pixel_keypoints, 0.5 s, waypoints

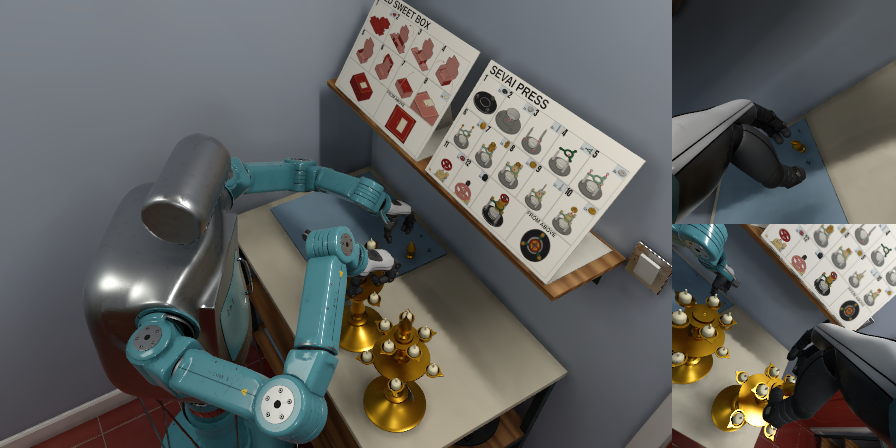R 76 133 1172, 1 71 71, 88 -34 34, 30, tips 15 15 107, 16 78 107, 6 43 74. L 173 28 1572, 4 74 67, -75 47 -46, 48, tips 15 -15 124, 24 -78 125, 6 -78 125. Base. Camera 1347, -1 -71 -71

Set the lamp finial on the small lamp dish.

R538535500526599501544588499t500500500i500500500m500500500 L572469549567527543571500554t500500500i501500500m500500500
